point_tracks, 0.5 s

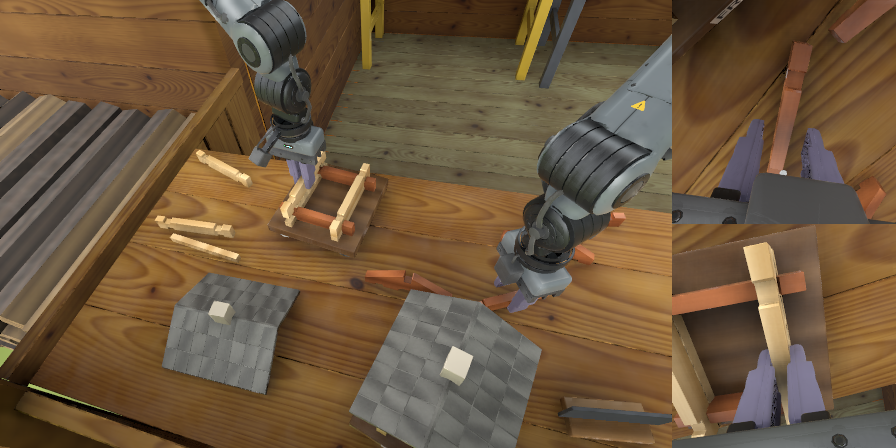R -63 -91 738, 9 59 80, -92 -27 30, 13. L 289 113 604, 8 59 81, -22 -78 59, 36. Camera 621, -9 -59 -80
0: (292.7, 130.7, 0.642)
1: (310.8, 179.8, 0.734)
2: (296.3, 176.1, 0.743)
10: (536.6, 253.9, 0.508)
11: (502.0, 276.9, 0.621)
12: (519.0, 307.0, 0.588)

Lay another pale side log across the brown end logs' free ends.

0: (294.0, 137.0, 0.654)
1: (308.9, 183.9, 0.747)
2: (300.2, 181.6, 0.753)
10: (530.1, 262.3, 0.528)
11: (497.8, 283.2, 0.641)
12: (513.9, 312.7, 0.608)
